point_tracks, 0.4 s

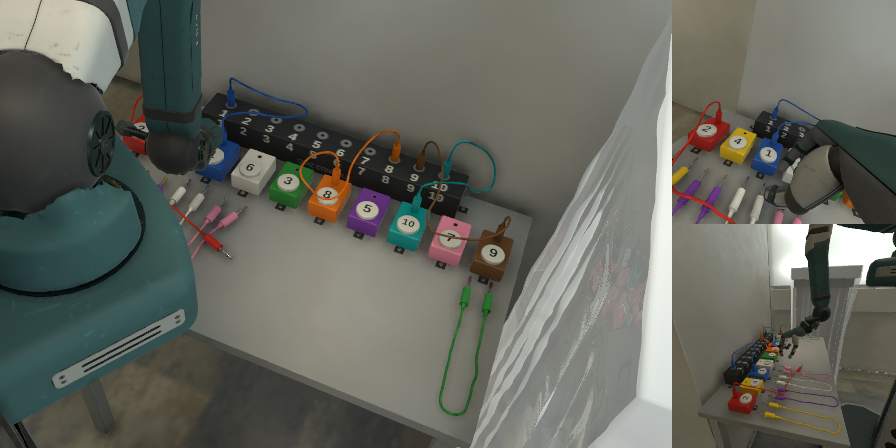R -247 -106 1141, -37 40 84, 51 -67 54, 11, tips 15 28 125, 15 65 125, 7 43 74. Base. Camera 1653, 9 -66 -75
0: (204.0, 123.2, 1.041)
1: (183.9, 166.1, 1.133)
2: (195.3, 154.8, 1.150)
3: (0.015, 0.028, 0.125)
4: (0.015, 0.065, 0.125)
5: (0.007, 0.043, 0.074)
base: (0.000, 0.000, 0.000)

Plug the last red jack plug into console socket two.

0: (218.4, 164.5, 1.020)
1: (205.6, 213.8, 1.108)
2: (216.1, 201.4, 1.126)
3: (0.015, 0.028, 0.124)
